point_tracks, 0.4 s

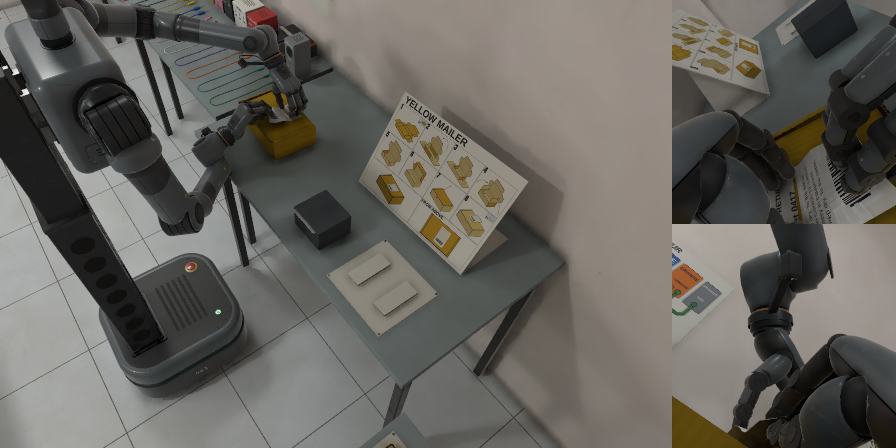R -218 -348 1562, 76 -22 62, 29 -74 -61, 0, tips 17 40 123, 24 51 124, 6 54 124, -13 52 120. L -154 -363 1592, 1 64 77, -71 -53 46, 37, tips 16 -20 123, 26 -74 125, 6 -74 125, -15 -74 121. Base. Camera 1125, 1 -61 -79
0: (230.5, 114.0, 1.488)
1: (264.1, 113.5, 1.568)
2: (265.4, 107.9, 1.556)
3: (0.017, 0.040, 0.123)
4: (0.024, 0.051, 0.124)
5: (0.006, 0.054, 0.124)
6: (-0.013, 0.052, 0.120)
10: (282.9, 75.2, 1.500)
11: (280.3, 104.2, 1.605)
12: (292.5, 112.0, 1.579)
13: (0.016, -0.020, 0.123)
14: (0.026, -0.074, 0.125)
15: (0.006, -0.074, 0.125)
16: (-0.015, -0.074, 0.121)
base: (0.000, 0.000, 0.000)

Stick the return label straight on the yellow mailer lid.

0: (232.7, 108.5, 1.479)
1: (264.7, 112.9, 1.567)
2: (266.7, 107.2, 1.556)
3: (0.017, 0.039, 0.123)
4: (0.024, 0.052, 0.124)
5: (0.006, 0.055, 0.124)
6: (-0.013, 0.054, 0.120)
10: (283.0, 76.8, 1.505)
11: (280.3, 105.7, 1.610)
12: (292.8, 113.6, 1.583)
13: (0.017, -0.018, 0.124)
